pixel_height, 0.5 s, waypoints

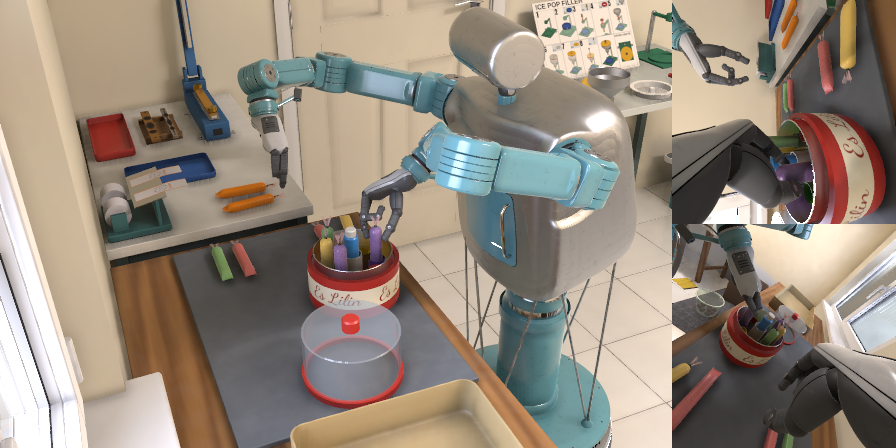R -154 725 1433, 1 100 0, 22 0 -98, 18, tips 15 23 124, 16 69 125, 6 44 74. L 48 781 1275, -19 78 -60, 96 2 -28, 11, tips 15 -29 125, 15 -66 125, 6 -44 68. Base. Camera 928, -2 51 86, 100 4 0

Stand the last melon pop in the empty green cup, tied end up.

R262192169497542495501t500499500i500500500m500500500 L377213193500500500505t500504500i500497500m500501502 B500501500
